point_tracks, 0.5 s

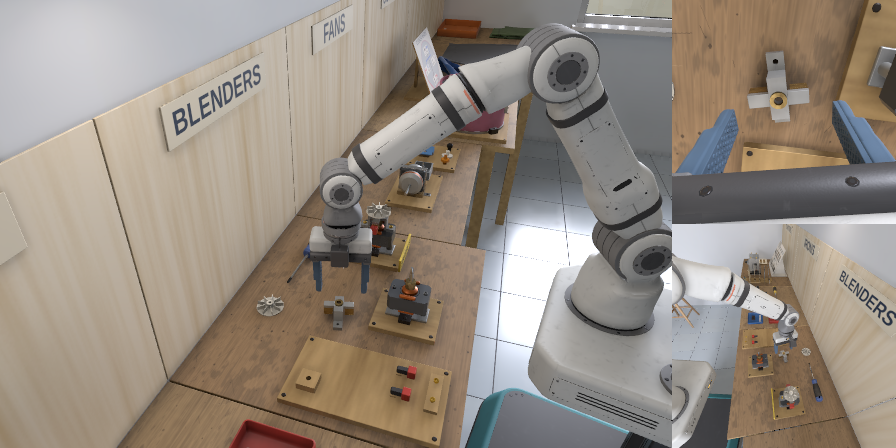R 11 118 941, 1 84 55, 100 4 -8, 76. Camera 695, 0 -84 -55
0: (340.2, 232.8, 0.875)
1: (315.9, 282.6, 0.944)
2: (365.3, 284.9, 0.937)

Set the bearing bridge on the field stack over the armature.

0: (337.6, 242.4, 0.886)
1: (313.6, 291.0, 0.955)
2: (362.5, 293.1, 0.948)
